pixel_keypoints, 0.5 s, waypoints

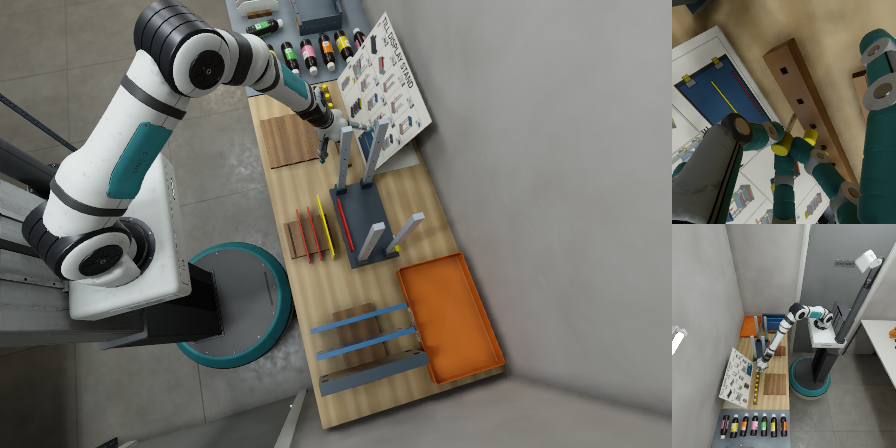R 20 -284 1071, 35 11 93, -42 -87 26, 9, tips 0 -13 145, 93 -30 143, 7 10 146, -7 10 146, -94 -30 144. Base. Camera 1026, 3 -31 -95

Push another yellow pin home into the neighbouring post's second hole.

R482326371498355389495347385t500525481i496502502m487479483r513480484l503501501 B500500500
